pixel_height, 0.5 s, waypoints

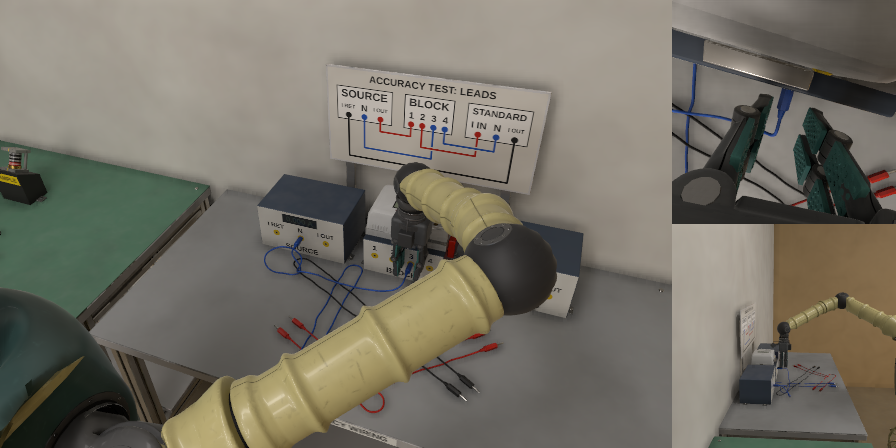R 138 889 977, -1 100 -1, 92 1 -40, 34. Base. Camera 975, -2 61 79, 100 4 0

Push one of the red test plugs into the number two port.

R448291099500553500500 B500500500
